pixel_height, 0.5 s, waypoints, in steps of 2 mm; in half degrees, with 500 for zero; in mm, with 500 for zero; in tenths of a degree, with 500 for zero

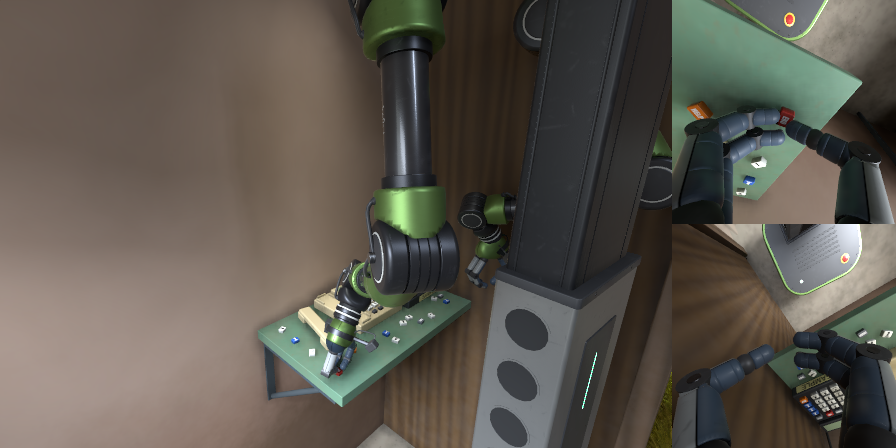R 424 464 893, 0 100 0, -97 0 -26, 18, tips 0 -18 130, 12 17 131, -12 17 130. L -3 586 697, -12 98 13, -48 5 -88, 2, tips 0 10 129, 12 -13 131, -12 -6 129. Base. Camera 1392, 0 30 95, 100 0 0

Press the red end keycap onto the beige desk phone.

R486284464500500500499t500500500i500500500m500500500 L342334430500536500498t500496498i500506497m500501500 B500500500
